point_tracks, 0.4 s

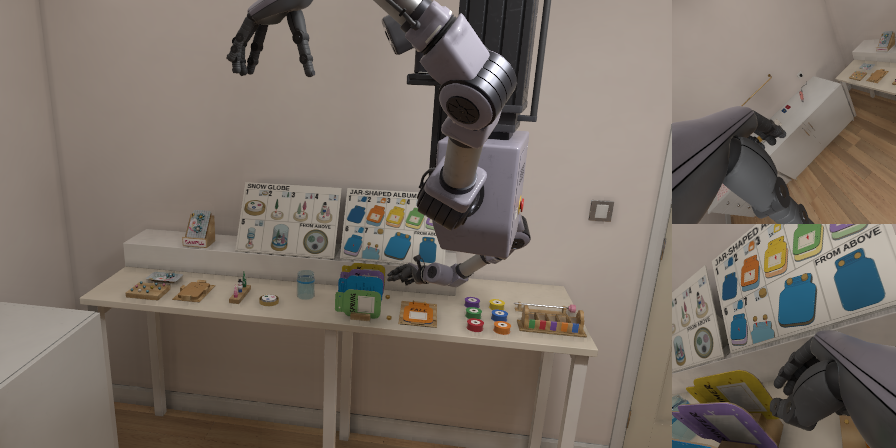R 208 201 2138, -87 37 34, 23 -31 92, 12, tips 15 33 124, 22 60 125, 5 60 125, -11 40 66, -27 38 59. L -98 -260 948, -2 96 29, 93 13 -35, 96, tips 15 12 123, 26 -105 124, 5 -106 125, -16 -106 122, -40 -102 103. Base. Camera 1783, 2 -96 -29
0: (419.4, 265.4, 2.097)
1: (389.7, 278.0, 2.123)
2: (390.8, 274.6, 2.152)
3: (0.015, 0.033, 0.124)
4: (0.022, 0.060, 0.125)
5: (0.005, 0.060, 0.125)
6: (-0.011, 0.040, 0.066)
7: (-0.027, 0.038, 0.059)
10: (275.7, -9.8, 0.913)
11: (307.8, 68.6, 0.927)
12: (246.0, 66.3, 0.968)
13: (0.015, 0.012, 0.123)
14: (0.026, -0.105, 0.124)
15: (0.005, -0.106, 0.125)
16: (-0.016, -0.106, 0.122)
17: (-0.040, -0.102, 0.103)
base: (0.000, 0.000, 0.000)

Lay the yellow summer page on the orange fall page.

0: (411.7, 267.1, 2.105)
1: (382.2, 279.5, 2.131)
2: (383.4, 276.3, 2.160)
4: (0.022, 0.059, 0.125)
6: (-0.012, 0.040, 0.065)
10: (275.7, -9.9, 0.913)
11: (307.7, 68.5, 0.927)
12: (246.0, 66.2, 0.968)
